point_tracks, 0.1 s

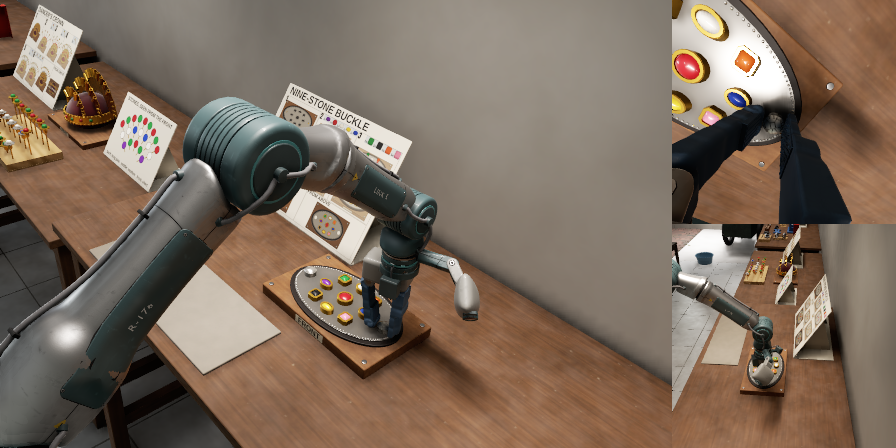R 100 188 1087, -5 84 53, 88 29 -37, 26. Base. Camera 785, 7 -84 -54
0: (396.8, 273.5, 1.023)
1: (378.2, 321.4, 1.095)
2: (401.4, 330.3, 1.078)
base: (0.000, 0.000, 0.000)

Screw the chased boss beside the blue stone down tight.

0: (398.0, 270.4, 1.023)
1: (378.3, 320.8, 1.090)
2: (403.4, 324.7, 1.085)
